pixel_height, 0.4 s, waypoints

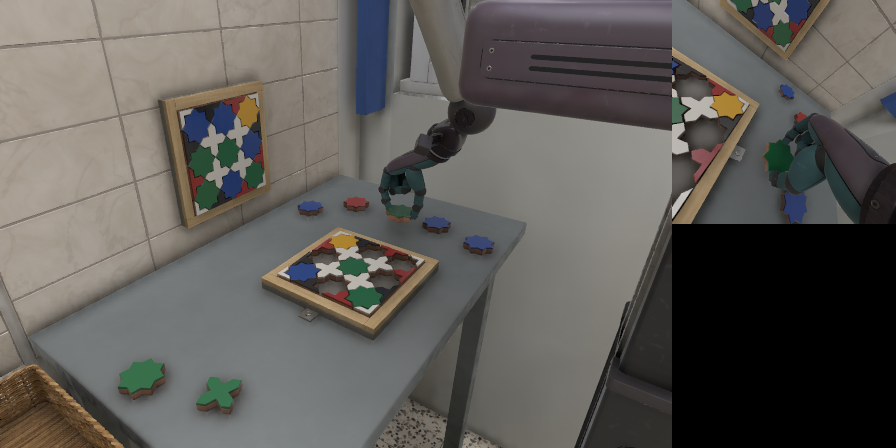R 126 383 793, 0 100 0, -76 0 65, 26, tips 14 18 124, 16 75 125, 6 44 64, -10 42 57, -22 41 52. Base. Camera 449, 0 47 89, 100 1 0

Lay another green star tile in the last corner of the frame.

R401235066500458500485t502515497i501485497m500501499r500500500l500500500
